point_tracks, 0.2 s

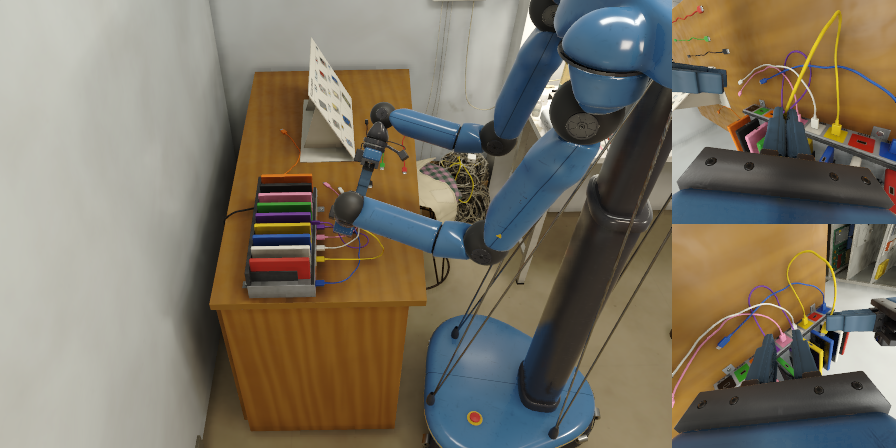R 72 -93 1595, -28 95 10, -2 10 -99, 23. L 27 -4 1515, -2 15 99, -29 94 -15, 6. Base. Camera 1915, -1 -73 -68
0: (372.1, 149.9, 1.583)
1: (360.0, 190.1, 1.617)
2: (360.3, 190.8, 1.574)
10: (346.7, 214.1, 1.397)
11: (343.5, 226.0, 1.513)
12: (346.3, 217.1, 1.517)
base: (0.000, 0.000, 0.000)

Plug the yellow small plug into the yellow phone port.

0: (374.2, 145.9, 1.603)
1: (363.2, 185.7, 1.641)
2: (365.6, 187.2, 1.598)
10: (345.2, 210.0, 1.397)
11: (341.7, 223.9, 1.512)
12: (343.7, 217.0, 1.516)
